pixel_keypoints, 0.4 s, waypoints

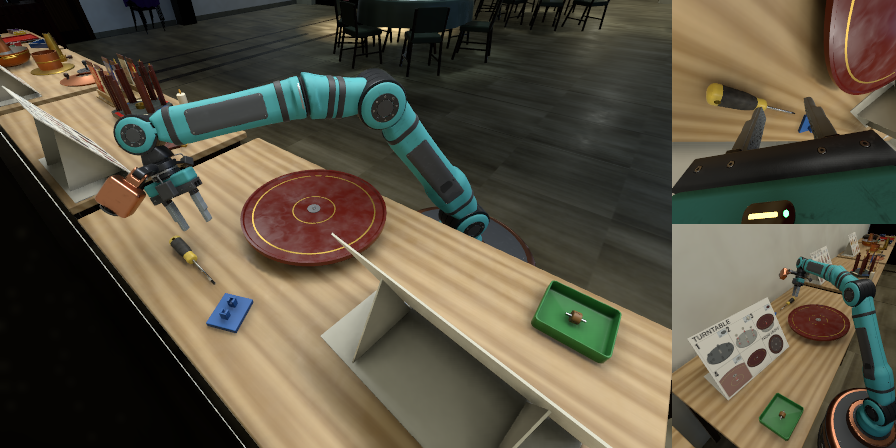R -347 -8 781, 38 85 36, 93 -35 -14, 55. Base. Camera 603, -2 -74 -67

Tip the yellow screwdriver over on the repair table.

R312440505325518464354495525 B500500500
